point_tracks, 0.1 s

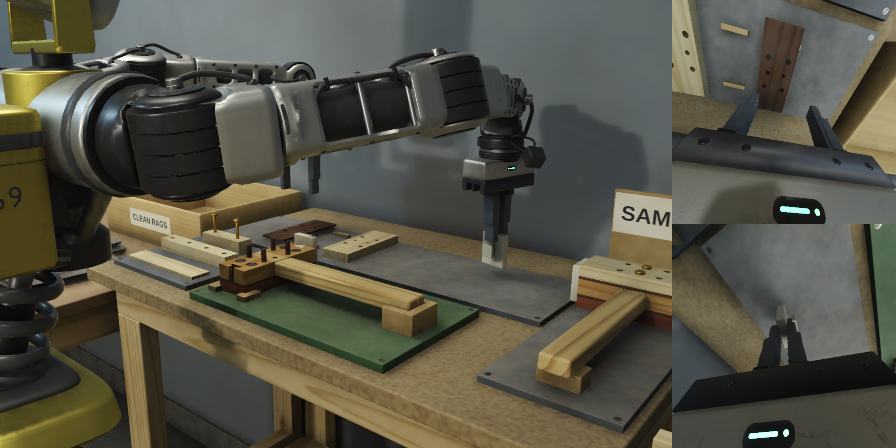R 254 14 1033, 2 97 25, -83 15 -53, 11. L -73 -77 1299, 1 97 25, -75 -16 64, 67. Base. Camera 1220, -1 -97 -26
0: (498.8, 156.5, 1.003)
1: (501.9, 230.1, 1.042)
2: (488.3, 233.2, 1.025)
10: (296.8, 123.7, 1.269)
11: (282.9, 181.6, 1.327)
12: (314.4, 186.9, 1.271)
base: (0.000, 0.000, 0.000)

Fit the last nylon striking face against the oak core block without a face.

0: (471.7, 150.4, 0.991)
1: (474.1, 226.2, 1.024)
2: (462.5, 227.2, 1.018)
10: (296.6, 123.7, 1.269)
11: (282.8, 181.7, 1.327)
12: (314.2, 187.0, 1.271)
